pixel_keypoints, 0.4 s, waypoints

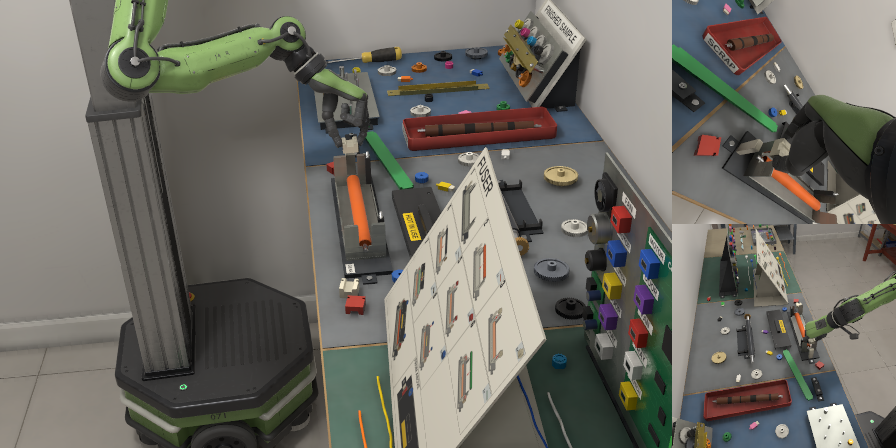R 25 -159 1644, 8 98 20, 100 -9 2, 13, tips 14 28 124, 15 65 125, 7 45 62, -10 43 55. Base. Camera 843, -6 -84 -53

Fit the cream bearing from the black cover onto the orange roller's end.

R507285503508381503518380503t501515496i502487496m500500500r500500500 B500500500
